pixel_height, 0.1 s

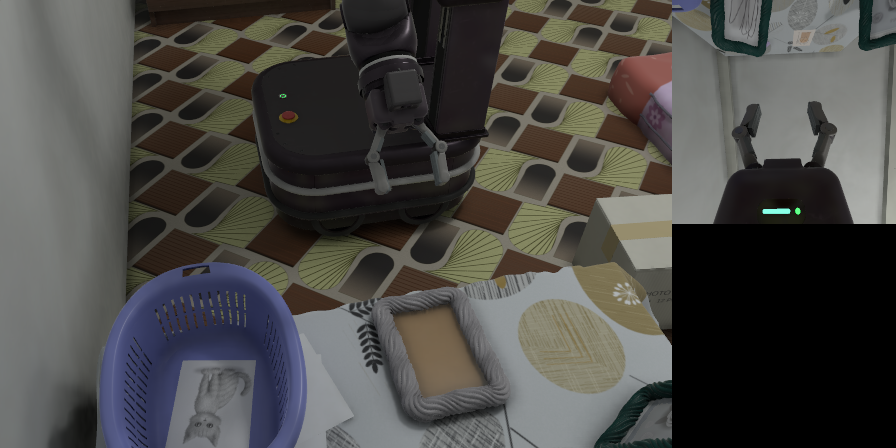R 80 430 506, 19 59 -79, 97 0 23, 52. Camera 773, 0 70 72, 100 0 0

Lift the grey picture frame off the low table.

R409199318498500500500
